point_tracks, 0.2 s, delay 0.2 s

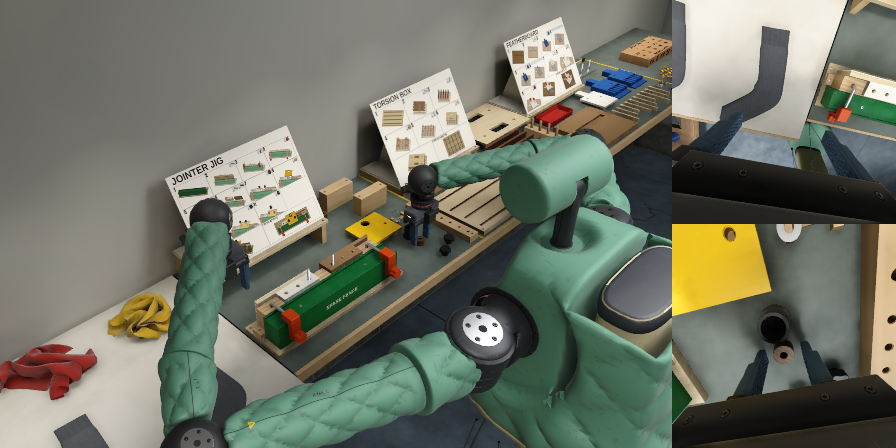R 259 41 2082, 3 82 58, 72 -42 55, 46. L -250 161 1505, 3 82 57, 72 -42 56, 110. Base. Camera 1264, -3 -82 -58
0: (420.6, 204.0, 2.013)
1: (411.9, 241.1, 2.064)
2: (425.9, 231.9, 2.100)
10: (215.9, 252.3, 1.436)
11: (246.0, 281.5, 1.541)
12: (198.8, 309.4, 1.469)
base: (0.000, 0.000, 0.000)

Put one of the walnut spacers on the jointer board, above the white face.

0: (420.5, 205.0, 2.014)
1: (411.8, 242.0, 2.065)
2: (425.7, 232.8, 2.102)
10: (215.9, 252.6, 1.436)
11: (245.9, 281.6, 1.542)
12: (198.7, 309.6, 1.469)
